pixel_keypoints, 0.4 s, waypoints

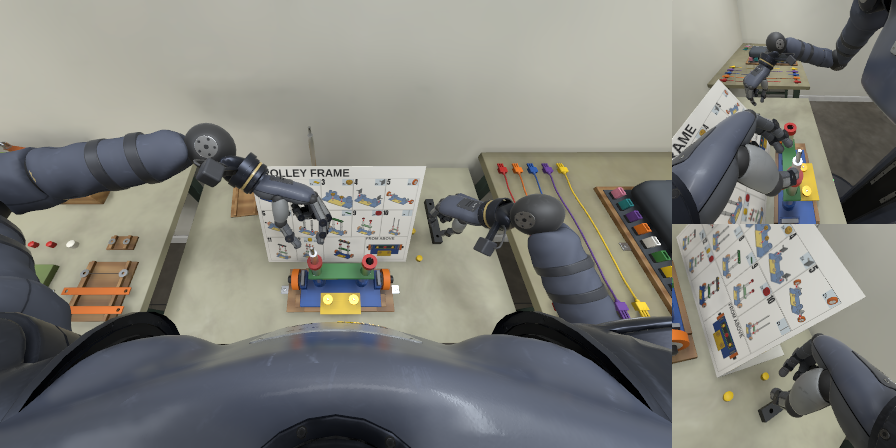R 270 10 609, -1 46 89, -64 -68 35, 9, tips 15 30 124, 15 64 125, 6 44 75, -10 40 66, -21 39 60. L -54 28 444, 22 88 42, -96 27 -7, 29, tips 15 -25 124, 24 -69 126, 6 -68 126, -10 -40 65, -22 -40 59. Base. Head 0 63. Camera 691, 0 -45 -89

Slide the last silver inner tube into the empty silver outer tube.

R623468499604508502597500497t500501500i500501500m500500500r500500500l500500500 L429348581453441577473418600t500501500i500499500m500500500r500500501l500500500 B500500500
